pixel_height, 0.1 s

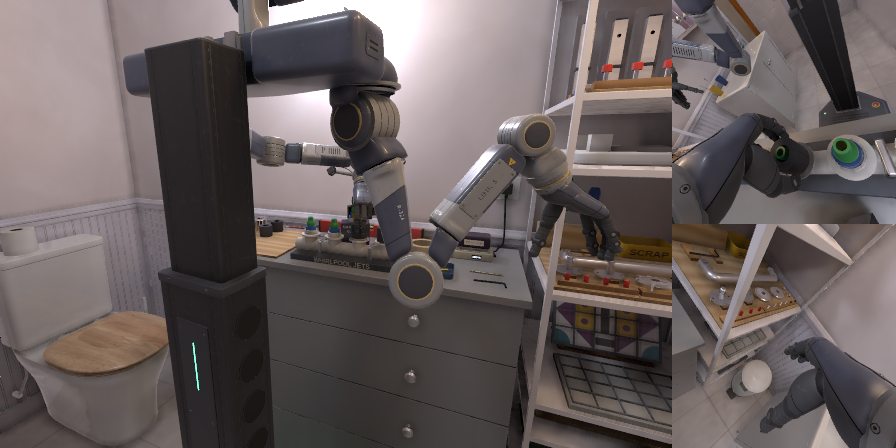R 425 200 603, -1 100 0, 100 1 2, 96, tips 15 -12 123, 21 106 124, 4 106 125, -13 107 122, -28 104 102. L 73 265 1057, 0 100 -1, -2 1 100, 55, tips 15 -12 124, 24 -82 126, 6 -82 126, -10 -42 57, -22 -41 51. Base. Camera 388, 0 24 97, 100 1 0

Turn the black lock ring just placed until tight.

R565250188500500500500 L358225124500474500504t500501500i500498500m500497499r500502506l501503504
